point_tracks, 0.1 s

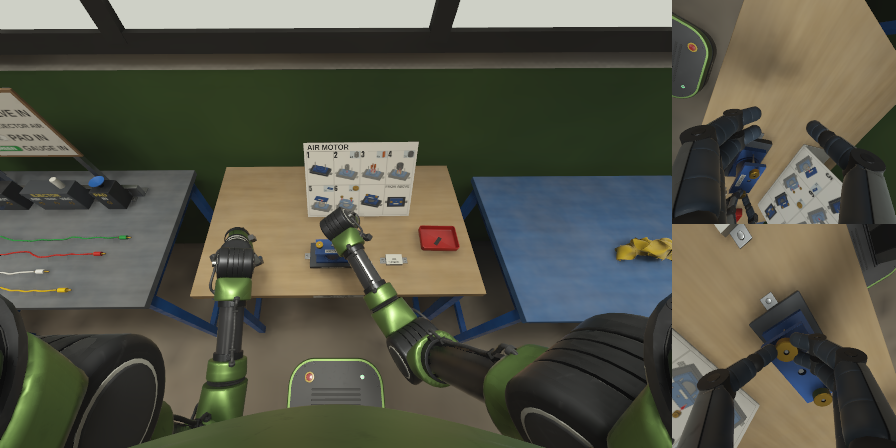R 36 68 929, -1 53 85, -46 75 -47, 14, tips 0 -16 143, 12 15 145, -12 17 146. L -261 82 826, -3 24 97, -42 -88 21, 49, tips 0 34 146, 12 -33 146, -12 -33 147. Base. Head 0 58. Camera 927, 0 -53 -85
0: (346.8, 224.3, 0.827)
1: (347.4, 238.5, 0.937)
2: (343.1, 246.2, 0.921)
3: (0.000, -0.016, 0.143)
4: (0.012, 0.015, 0.145)
5: (-0.012, 0.017, 0.146)
10: (238.8, 242.5, 0.710)
11: (247.4, 239.2, 0.834)
12: (255.3, 259.3, 0.819)
13: (0.000, 0.034, 0.146)
14: (0.012, -0.033, 0.146)
15: (-0.012, -0.033, 0.147)
base: (0.000, 0.000, 0.000)
head: (-0.001, 1.014)

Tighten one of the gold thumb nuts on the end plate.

0: (346.5, 224.2, 0.827)
1: (347.2, 240.5, 0.932)
2: (343.3, 244.1, 0.925)
3: (0.000, 0.012, 0.127)
4: (0.012, -0.007, 0.135)
5: (-0.012, -0.009, 0.135)
10: (238.7, 242.5, 0.710)
11: (247.3, 239.1, 0.834)
12: (255.2, 259.3, 0.819)
14: (0.012, -0.032, 0.146)
